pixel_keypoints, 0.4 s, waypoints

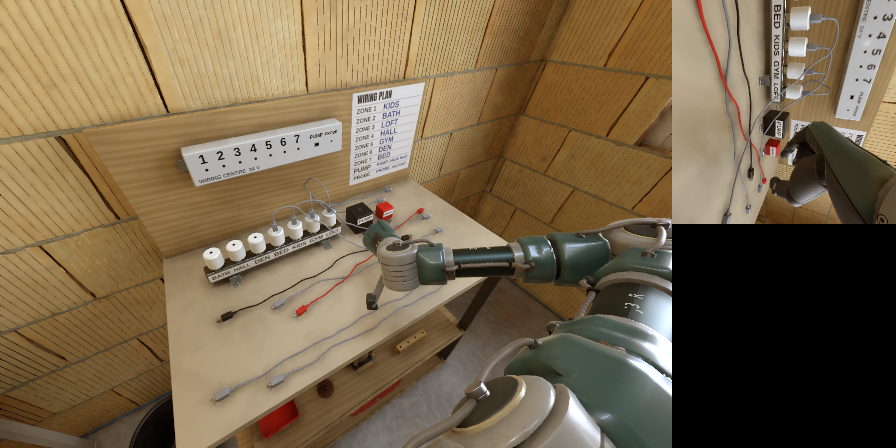R 141 53 676, 55 8 83, -71 -48 51, 17, tips 15 24 124, 15 70 125, 6 44 74, -10 40 66, -22 39 60. Base. Head -33 41. Camera 599, 0 -76 -65

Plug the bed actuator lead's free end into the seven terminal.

R563507593590534541583521549t500500500i500500500m500500500r500500499l500500500 B500500500 E501500
